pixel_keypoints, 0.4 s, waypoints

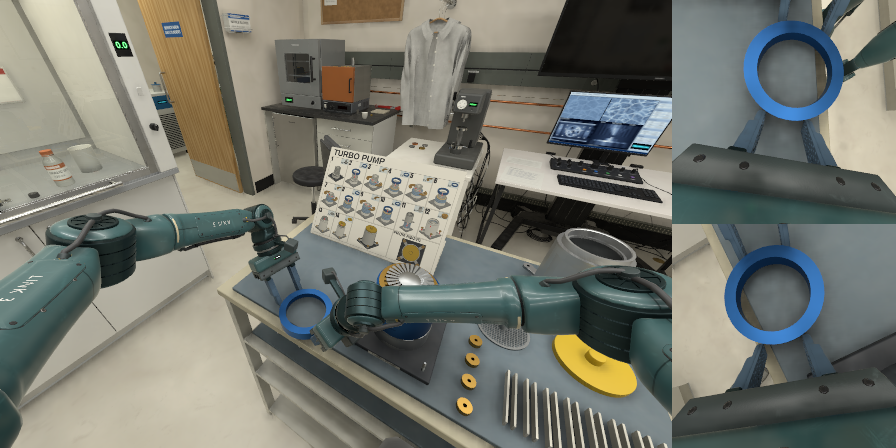R -22 239 571, -33 53 78, 73 -39 57, 51. L -122 178 656, 32 92 23, -72 39 -57, 51. Base. Head 11 34. Camera 547, 0 -82 -57

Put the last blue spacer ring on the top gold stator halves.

R506634510475667512497641505 L437543491444615494464595488 B500500500
